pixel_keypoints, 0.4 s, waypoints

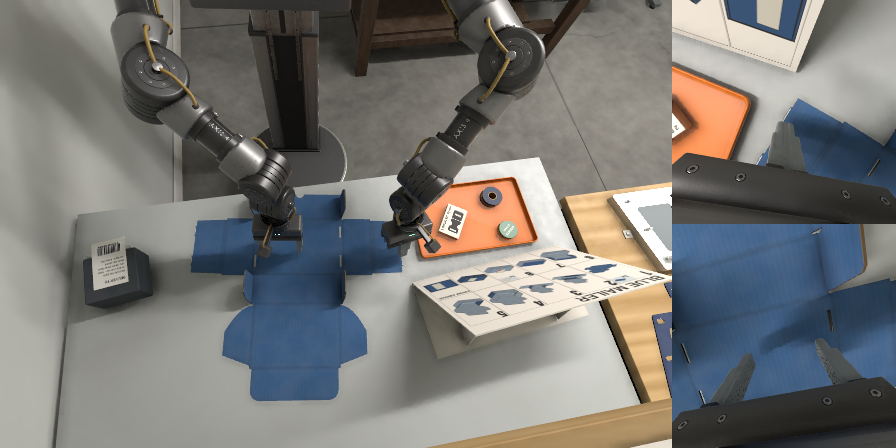R -139 59 904, -4 53 85, -100 -1 -4, 80. L 172 69 917, 6 58 81, -94 30 -15, 0. Base. Camera 910, 4 -35 -94

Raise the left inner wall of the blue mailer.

R442501529465537526427537526 L574495533568536530574533529 B500500500
